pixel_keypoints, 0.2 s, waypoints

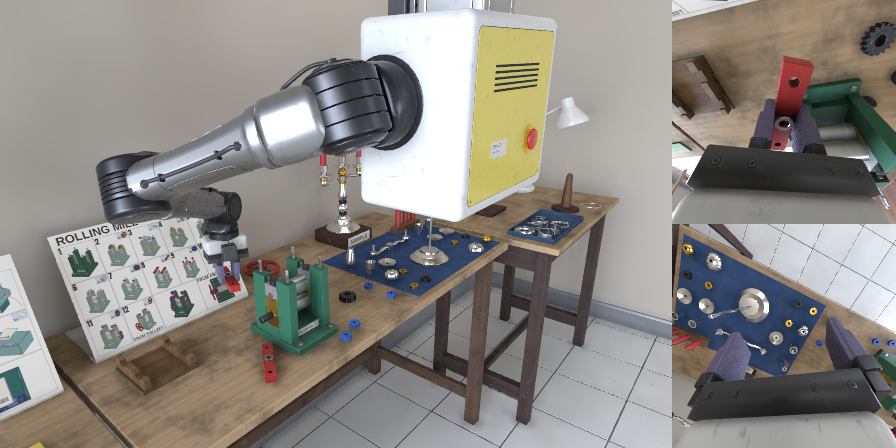R 244 -143 1338, 39 88 25, -12 32 -94, 94. L -259 124 1137, 2 94 33, 89 -17 43, 24. Base. Camera 625, -2 -95 -32

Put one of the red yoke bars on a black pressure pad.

R570364500 L391478479400549476392552483 B500500500
